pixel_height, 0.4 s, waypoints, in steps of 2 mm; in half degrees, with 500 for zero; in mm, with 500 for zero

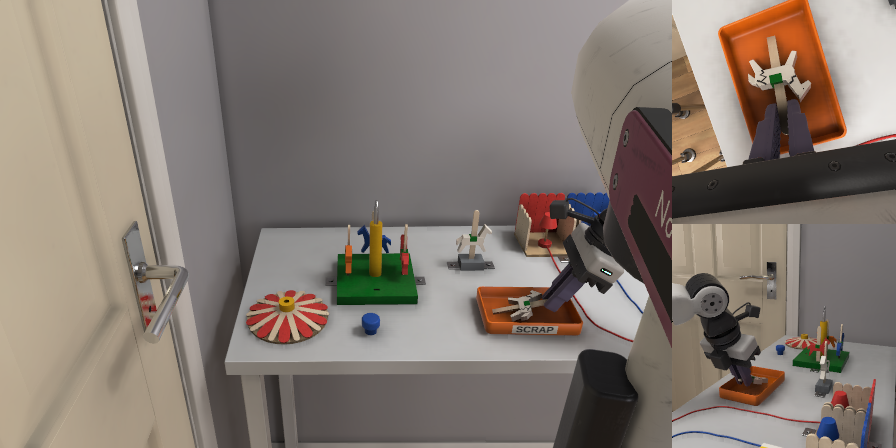R 340 544 725, -45 89 7, 15 0 99, 10. Camera 1383, -1 48 88, 100 2 0

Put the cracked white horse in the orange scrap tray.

R553308411499500490499
